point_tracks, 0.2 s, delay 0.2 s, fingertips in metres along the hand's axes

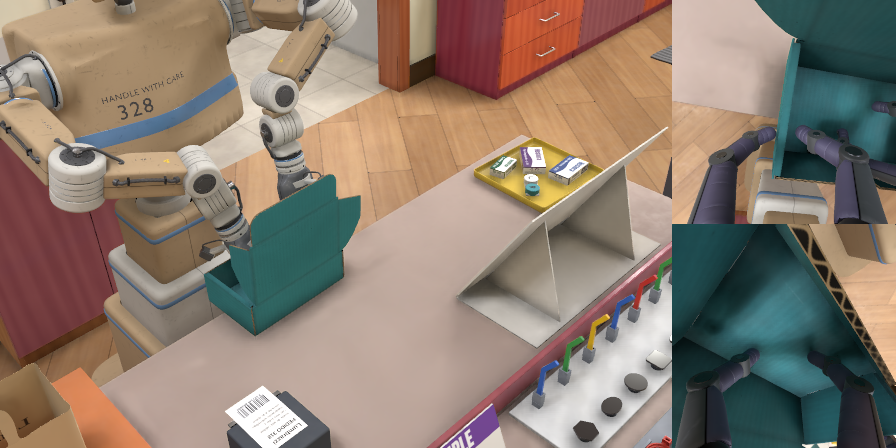R -131 123 1567, 40 74 55, 2 -60 80, 55, tips 0 -37 146, 0 35 146. L -59 21 1623, 20 89 41, -58 45 -68, 22, tips 0 22 144, 0 -17 144. Base. Camera 1846, -5 -80 -60
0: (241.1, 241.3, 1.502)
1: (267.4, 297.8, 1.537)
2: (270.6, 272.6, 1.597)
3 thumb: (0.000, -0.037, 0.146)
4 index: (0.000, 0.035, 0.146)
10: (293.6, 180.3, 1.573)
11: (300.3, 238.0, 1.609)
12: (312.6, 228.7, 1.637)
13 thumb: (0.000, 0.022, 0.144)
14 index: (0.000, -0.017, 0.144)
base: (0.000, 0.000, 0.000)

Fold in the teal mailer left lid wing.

0: (241.0, 246.7, 1.509)
1: (266.9, 300.6, 1.550)
2: (269.5, 280.5, 1.598)
3 thumb: (0.000, -0.036, 0.147)
4 index: (0.000, 0.031, 0.147)
10: (322.3, 150.7, 1.557)
11: (321.7, 213.7, 1.575)
12: (331.9, 199.4, 1.639)
13 thumb: (0.000, 0.035, 0.146)
14 index: (0.000, -0.035, 0.146)
